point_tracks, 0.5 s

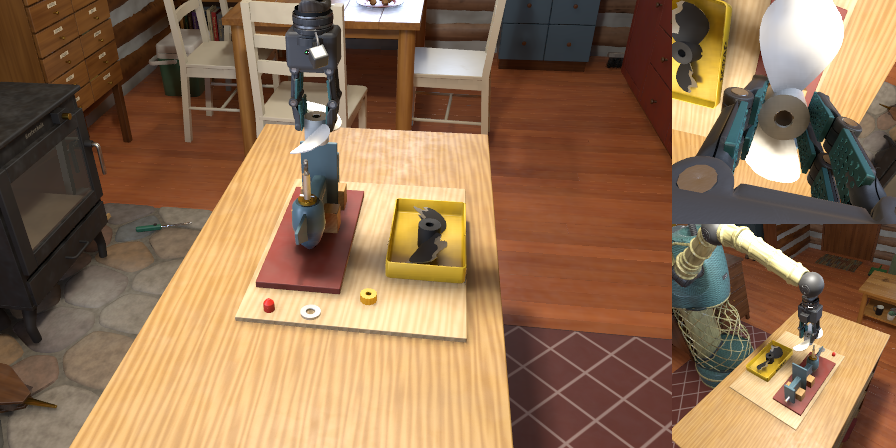R -33 -182 1096, 2 84 54, -99 -7 14, 39. Camera 720, -2 -84 -54
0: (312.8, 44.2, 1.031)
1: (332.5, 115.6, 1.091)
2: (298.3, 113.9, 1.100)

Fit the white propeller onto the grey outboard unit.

0: (299.9, 56.7, 1.022)
1: (308.7, 127.4, 1.086)
2: (297.0, 126.8, 1.089)
